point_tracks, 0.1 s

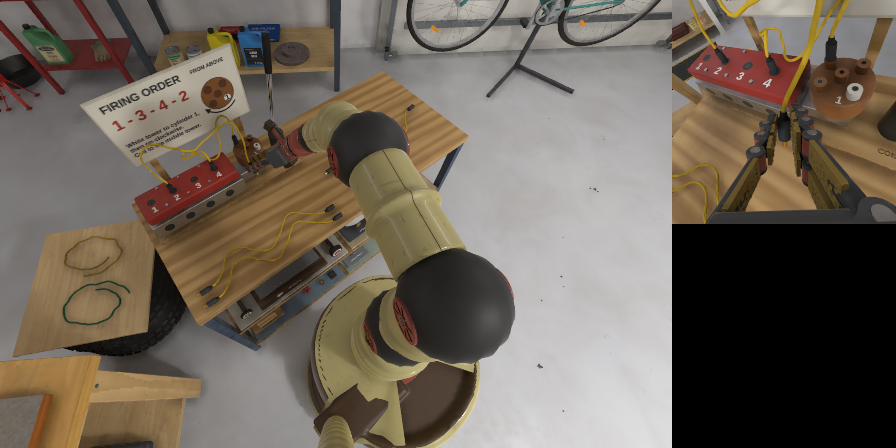R -265 -187 992, -75 16 65, 39 -68 61, 15. Base. Camera 961, 0 -48 -88
0: (275.8, 153.5, 0.914)
1: (249.5, 167.9, 0.981)
2: (255.6, 161.7, 1.003)
base: (0.000, 0.000, 0.000)

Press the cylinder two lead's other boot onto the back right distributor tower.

0: (281.0, 147.7, 0.916)
1: (252.2, 152.8, 0.979)
2: (256.1, 149.4, 0.991)
